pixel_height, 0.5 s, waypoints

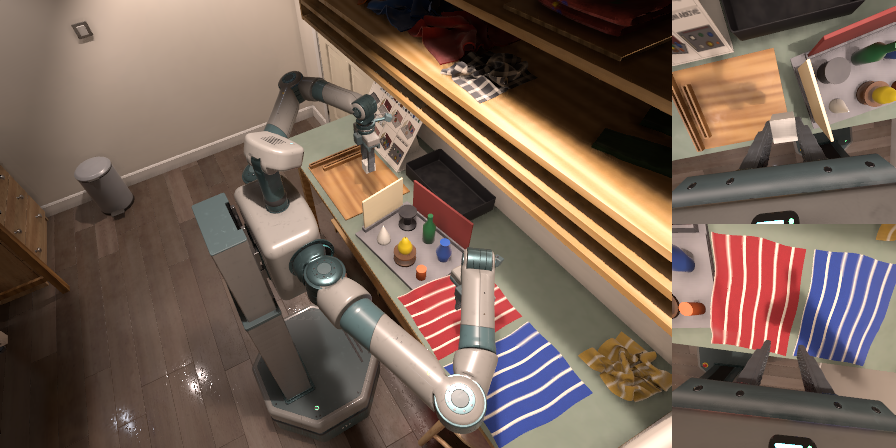R 256 1131 604, 0 100 0, 44 0 -90, 49. L 6 1070 1229, 0 100 0, 39 0 -92, 39. Base. Camera 1318, -8 75 66, 99 11 0

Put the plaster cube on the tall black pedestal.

R465313187500500500500 L389188245499478500495 B500500500
